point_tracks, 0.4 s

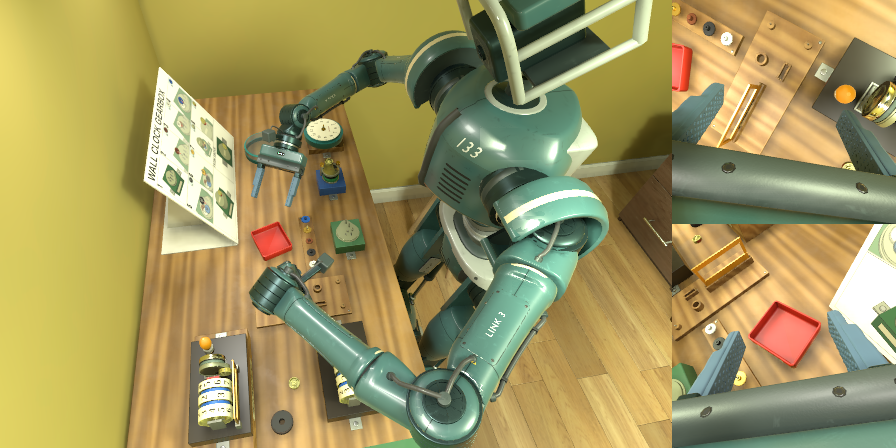R -158 -66 1056, -27 96 -3, -95 -26 19, 80. L -58 153 871, 19 23 95, 44 85 -29, 108. Base. Camera 912, 2 -62 -79
0: (284.2, 149.8, 1.059)
1: (289.7, 201.4, 1.046)
2: (252.5, 191.4, 1.065)
10: (289.3, 293.8, 0.756)
11: (320.0, 327.1, 0.852)
12: (293.4, 270.3, 0.889)
base: (0.000, 0.000, 0.000)

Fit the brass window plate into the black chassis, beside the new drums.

0: (284.2, 149.8, 1.059)
1: (289.6, 201.5, 1.046)
2: (252.5, 191.4, 1.065)
10: (280.6, 302.9, 0.767)
11: (320.2, 306.7, 0.882)
12: (265.0, 277.6, 0.891)
